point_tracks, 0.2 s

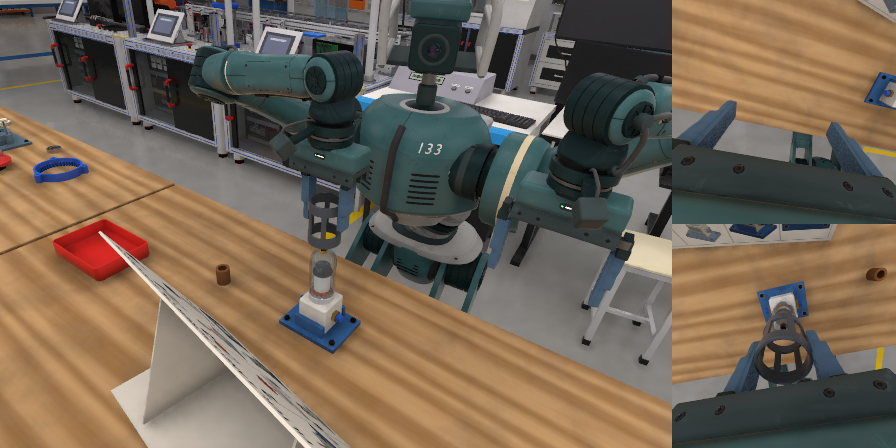R -15 -11 662, -6 86 51, -83 -33 45, 53. L 259 64 534, -6 85 52, -83 -33 46, 110. Base. Camera 560, 6 -85 -52
0: (329.0, 142.2, 0.600)
1: (344.7, 223.7, 0.645)
2: (306.2, 208.7, 0.678)
10: (575.8, 188.2, 0.471)
11: (490.6, 255.1, 0.563)
12: (599.9, 295.5, 0.504)
base: (0.000, 0.000, 0.000)

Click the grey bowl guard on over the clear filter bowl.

0: (328.2, 155.9, 0.612)
1: (341.0, 233.9, 0.659)
2: (308.4, 220.7, 0.687)
10: (575.9, 188.1, 0.471)
11: (490.6, 255.0, 0.563)
12: (599.8, 295.4, 0.504)
